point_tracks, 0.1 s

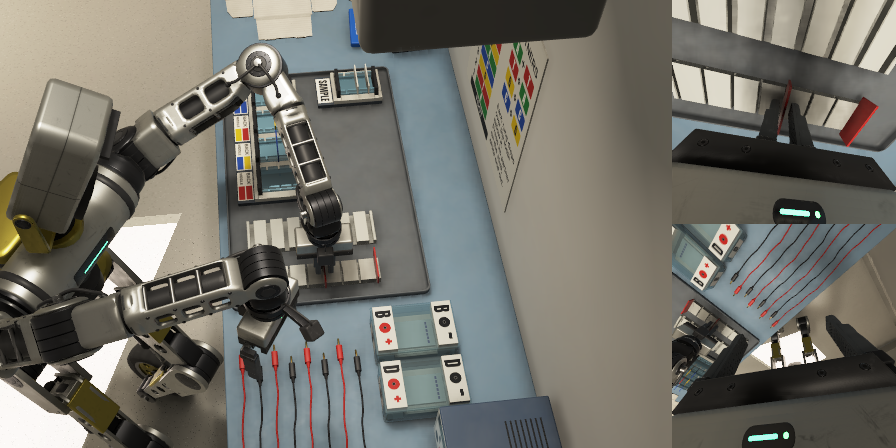R -100 183 1359, 0 56 83, -42 75 -51, 110. L -24 89 1775, 0 56 83, 99 -9 6, 15. Base. Camera 1559, 0 -56 -83
0: (266.7, 302.3, 1.259)
1: (289.9, 306.3, 1.392)
2: (252.4, 374.2, 1.325)
10: (322.6, 234.0, 1.676)
11: (331.7, 265.5, 1.776)
12: (314.9, 267.0, 1.774)
base: (0.000, 0.000, 0.000)

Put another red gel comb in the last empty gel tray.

10: (322.5, 233.9, 1.675)
11: (328.1, 265.8, 1.775)
12: (318.4, 266.7, 1.774)
